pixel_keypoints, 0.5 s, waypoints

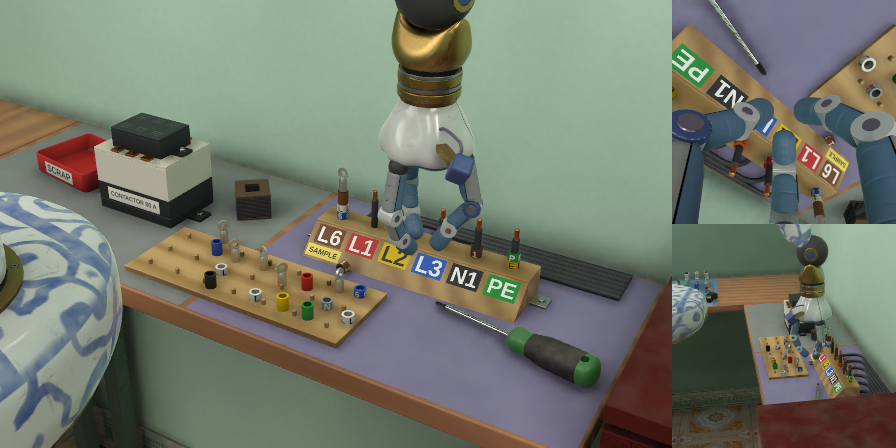R 86 11 894, 0 87 49, -96 -14 24, 18, tips 0 -17 146, 15 8 147, -15 9 146. Base. Camera 1243, 1 -88 -48

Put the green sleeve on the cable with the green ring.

R469436495490600494451590495t500501500i500500500m500500500 B500500500
